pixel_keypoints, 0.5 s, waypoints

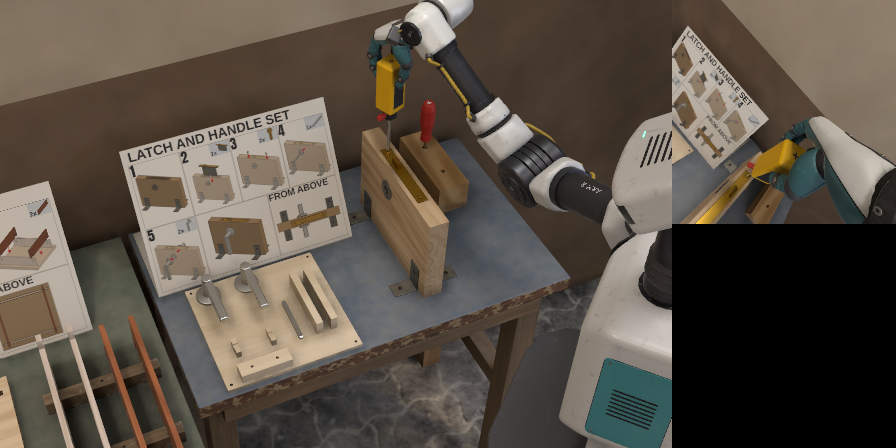R 101 -275 1850, -2 71 70, -66 -54 52, 36, tips 16 22 124, 23 72 125, 6 73 125, -11 43 56, -22 41 51. Base. Camera 1498, 0 -71 -71

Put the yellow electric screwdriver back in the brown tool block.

R556191497560281500545267495t514542481i499480494m499480493r501499500l501500501 B500500500
